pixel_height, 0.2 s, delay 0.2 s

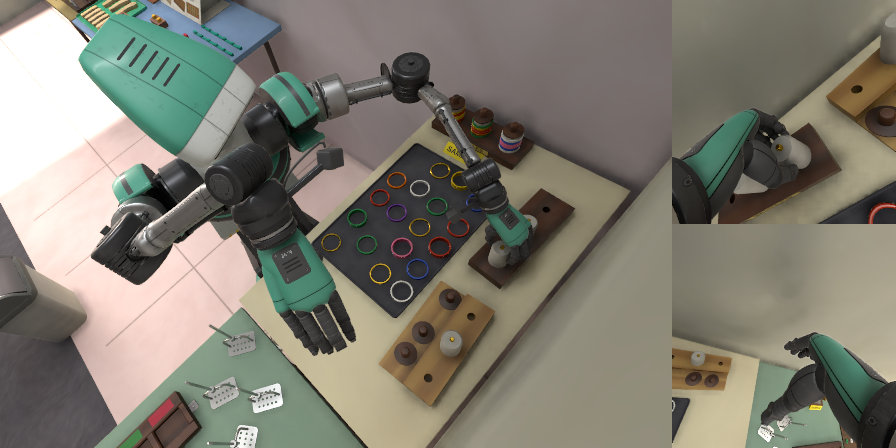R -114 514 180, 0 100 0, 44 0 -90, 96, tips 15 -12 123, 21 106 124, 4 106 125, -13 107 122, -28 104 102. L 229 905 415, -1 100 0, -64 0 77, 42, tips 14 -18 124, 22 -76 126, 4 -75 125, -12 -68 122, -27 -70 109. Base. Camera 985, -17 85 50, 98 20 0

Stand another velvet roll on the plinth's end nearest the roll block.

R327299472 L501247100500500500519t500511500i499487499m500486499r500486500l500483500 B500500500
